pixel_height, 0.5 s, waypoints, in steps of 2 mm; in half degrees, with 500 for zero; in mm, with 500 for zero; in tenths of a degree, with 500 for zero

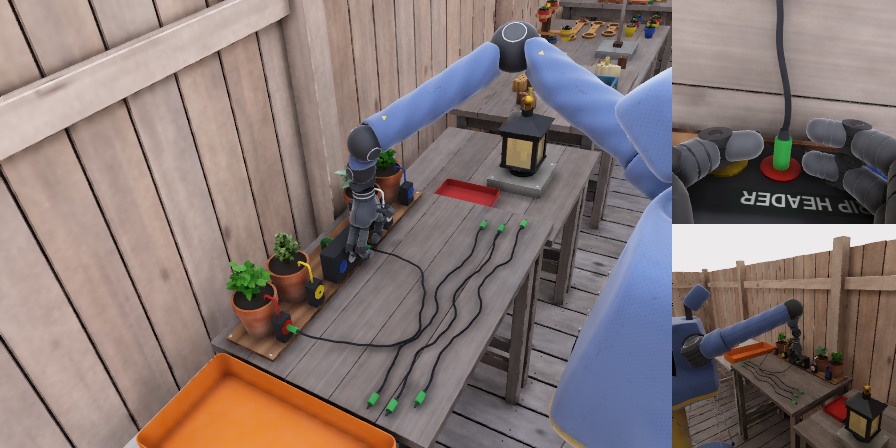R -21 1008 1271, 1 100 0, -52 0 -86, 33, tips 0 -29 158, 15 27 160, -15 27 160. Base. Camera 1913, -7 58 81, 99 12 0

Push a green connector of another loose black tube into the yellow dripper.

R371244468500495500499t500500500i500500500m500500500 B500500500
